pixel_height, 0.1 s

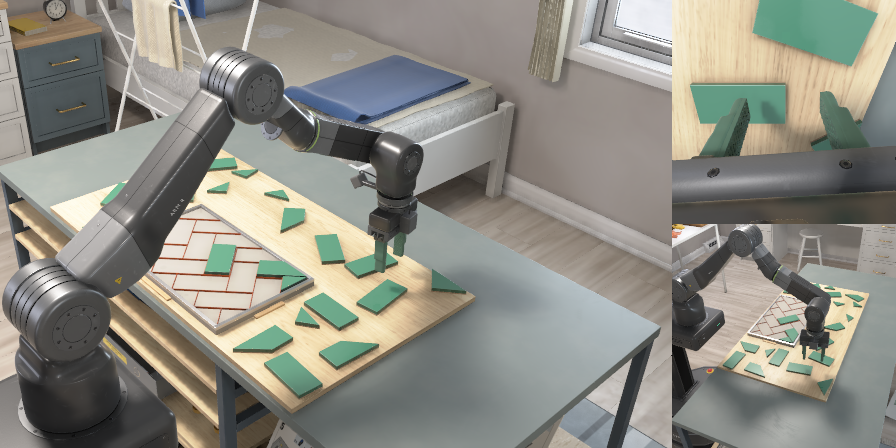R 135 895 1345, -1 100 0, 56 1 83, 61. Base. Camera 970, 2 52 85, 100 -3 0

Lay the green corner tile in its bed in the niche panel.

R419261070500518499500 B500500500
